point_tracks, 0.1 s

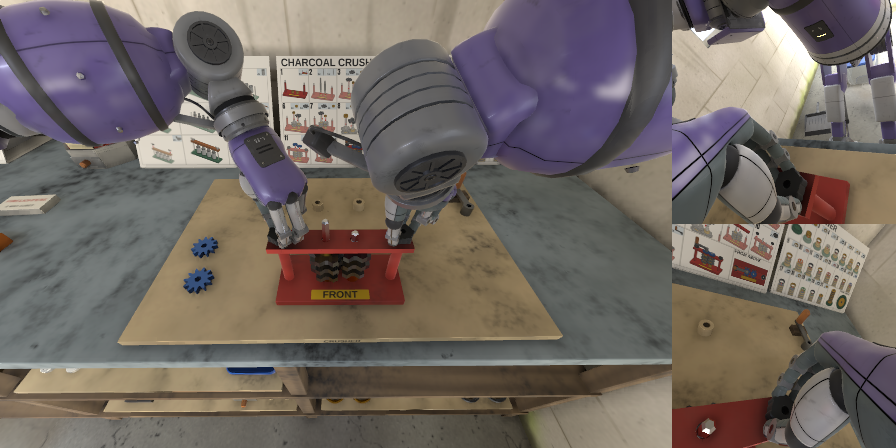R 97 11 355, -2 70 71, 61 -55 56, 21, tips 17 29 124, 23 63 124, 5 66 125, -10 43 56. L -84 10 354, 1 71 71, -68 -52 52, 20, tips 14 -29 124, 23 -66 125, 5 -63 125, -10 -43 56. Base. Head 0 45. Camera 406, 0 -71 -71
0: (422.7, 157.8, 0.270)
1: (393.9, 238.3, 0.344)
2: (406.5, 222.8, 0.367)
3: (0.017, 0.029, 0.124)
4: (0.023, 0.063, 0.124)
5: (0.005, 0.066, 0.125)
6: (-0.010, 0.043, 0.056)
10: (260.0, 156.9, 0.269)
11: (271.3, 222.8, 0.365)
12: (286.3, 237.2, 0.344)
13: (0.014, -0.029, 0.124)
14: (0.023, -0.066, 0.125)
15: (0.005, -0.063, 0.125)
16: (-0.010, -0.043, 0.056)
base: (0.000, 0.000, 0.000)
head: (-0.001, 0.786)

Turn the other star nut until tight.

0: (425.1, 157.5, 0.268)
1: (397.7, 234.3, 0.348)
2: (409.2, 226.4, 0.359)
3: (0.015, 0.056, 0.114)
4: (0.021, 0.052, 0.121)
5: (0.005, 0.052, 0.119)
6: (-0.010, 0.042, 0.056)
10: (259.3, 157.4, 0.267)
11: (275.3, 225.5, 0.359)
12: (281.0, 236.4, 0.344)
13: (0.019, -0.054, 0.115)
14: (0.021, -0.052, 0.121)
15: (0.006, -0.055, 0.121)
16: (-0.010, -0.043, 0.055)
